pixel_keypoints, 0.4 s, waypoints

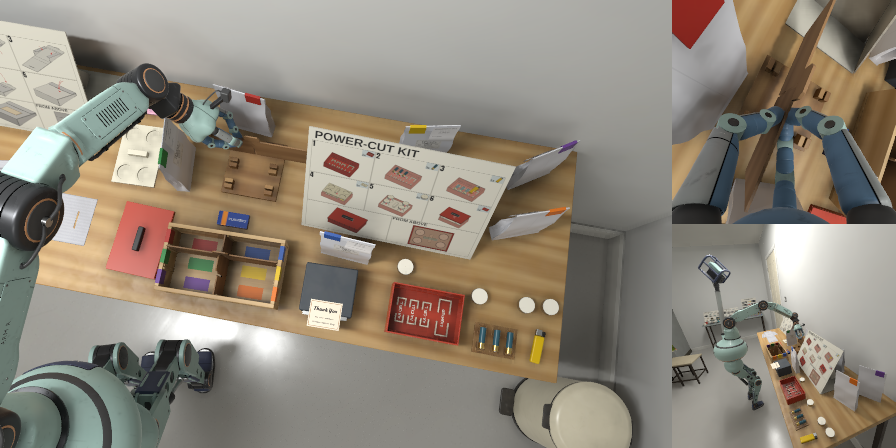R -233 -195 1175, 57 28 78, -18 96 -21, 0, tips 0 -8 146, 5 4 145, -5 4 145. Base. Camera 1222, 0 -21 -98

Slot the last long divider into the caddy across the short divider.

R348327448393347455388380449t500526482i470481471m529482473 B500500500
